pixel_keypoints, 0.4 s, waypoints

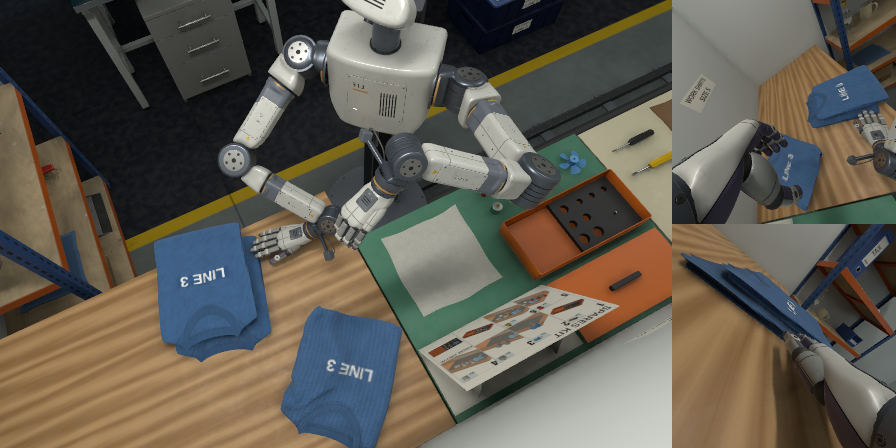R -162 95 1539, -27 46 85, -95 5 -32, 31, tips 56 104 74, 27 144 96, 5 155 100, -17 145 97, -40 123 85. L 48 1 1082, 4 43 90, 80 -55 23, 60, tips 15 -9 124, 21 -84 126, 4 -84 125, -12 -84 122, -27 -87 110. Base. Camera 2201, -4 -42 -91

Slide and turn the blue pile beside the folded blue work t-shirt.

R467523506467545505456546511t500500500i499490510m498475521r499489511 L521464500535485501505517500t500500500i500500500m500500500r500500500 B500500500
